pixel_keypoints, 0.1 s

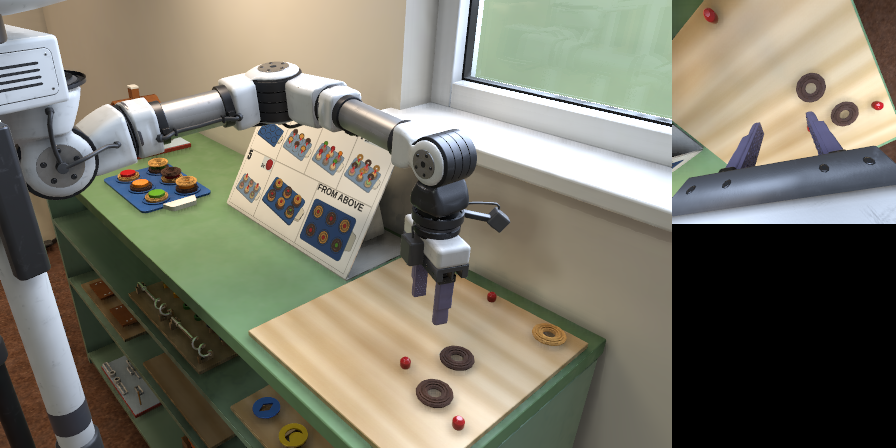R 136 113 811, 0 88 47, 29 45 -84, 60. Camera 560, 0 -89 -46

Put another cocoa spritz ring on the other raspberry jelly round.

R624537471603621474627672471
